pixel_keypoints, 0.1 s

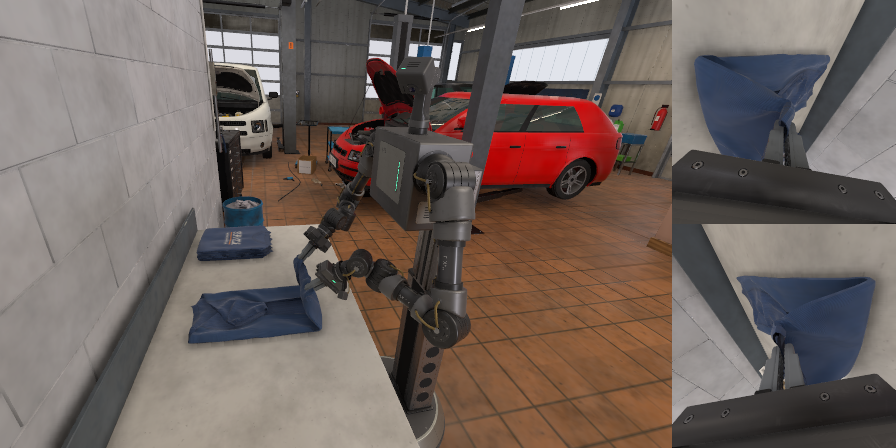R -135 134 1252, -64 74 -20, 62 65 45, 5. L -90 218 1065, -79 46 40, -61 -65 -45, 4. Base. Camera 805, 4 -91 -40

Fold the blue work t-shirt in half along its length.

R484516500463548502465550498 L499573499471593502473596498 B548500498
